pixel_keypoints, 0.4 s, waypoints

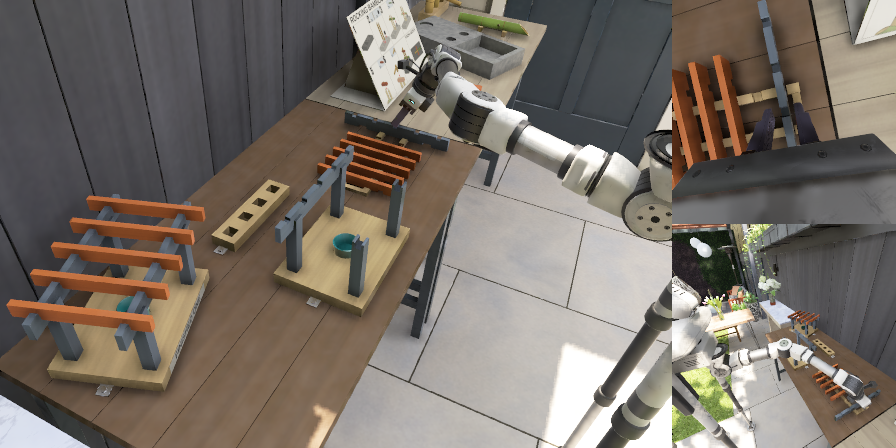R 178 -298 1536, -44 53 72, 44 -57 69, 29. Camera 828, 4 -76 -65

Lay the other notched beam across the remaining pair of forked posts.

R580313515555363514561351514
